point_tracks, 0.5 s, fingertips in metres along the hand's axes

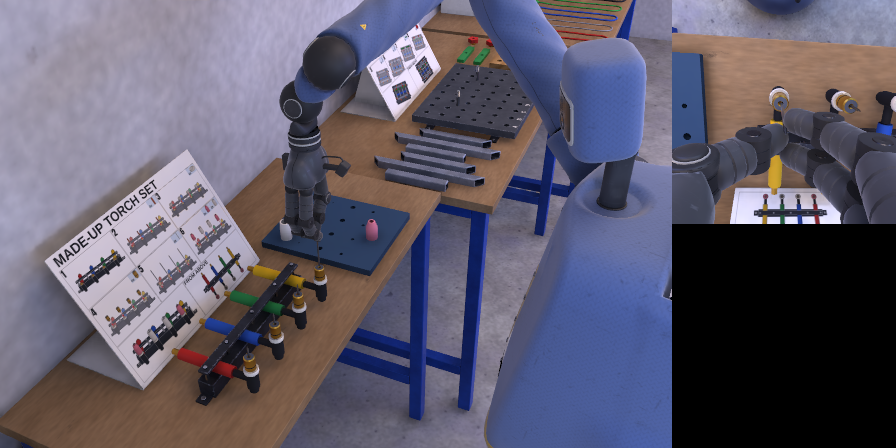R -46 8 1403, 6 85 52, -45 49 -75, 0, tips 0 -8 176, 15 9 178, -15 8 177. Base. Camera 998, -5 -81 -58
0: (306.7, 172.5, 1.341)
1: (314.0, 224.6, 1.410)
2: (309.1, 229.6, 1.395)
3 thumb: (0.000, -0.008, 0.176)
4 index: (0.015, 0.009, 0.178)
5 middle: (-0.015, 0.008, 0.177)
base: (0.000, 0.000, 0.000)

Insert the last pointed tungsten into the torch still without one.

0: (307.3, 175.3, 1.346)
1: (314.5, 227.0, 1.415)
2: (309.7, 232.0, 1.400)
3 thumb: (0.000, -0.007, 0.176)
4 index: (0.015, 0.007, 0.177)
